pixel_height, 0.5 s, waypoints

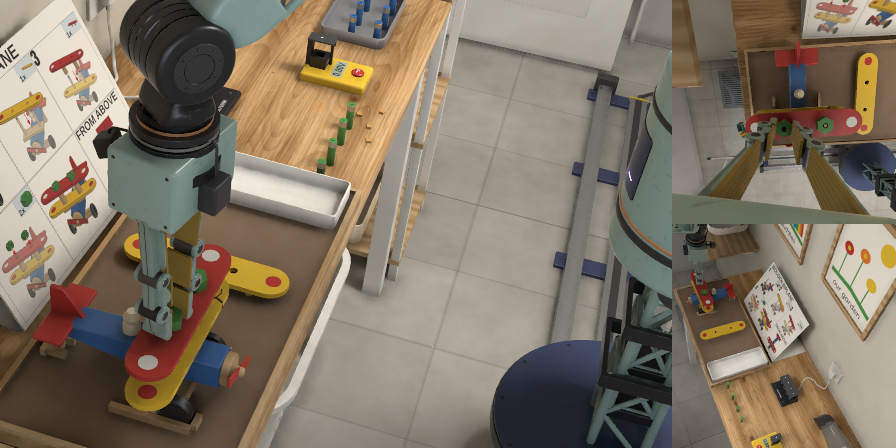R -86 885 921, 0 100 0, 46 0 89, 29. Camera 1076, 7 63 78, 99 -12 0

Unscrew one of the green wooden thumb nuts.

R168306191500404500494
